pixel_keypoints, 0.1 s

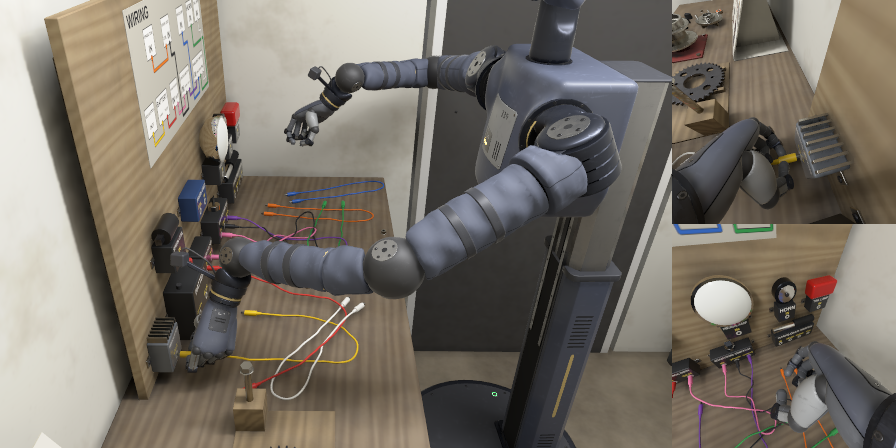R -101 -201 1414, -26 97 2, -72 -21 67, 10, tips 18 29 107, 18 65 108, 6 43 75, -10 40 66, -21 39 60. L -277 254 1029, -49 62 61, -8 -72 69, 0, tips 16 -35 106, 19 -56 108, 7 -45 62, -10 -43 56, -22 -41 51. Base. Camera 781, 1 -86 -51

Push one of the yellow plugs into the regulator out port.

R473318500466386498456383502t500500500i500500500m500500499r500500500l500500500 L371648500351691498350701502t503480488i504519487m500500500r500500500l501501501 B500500500
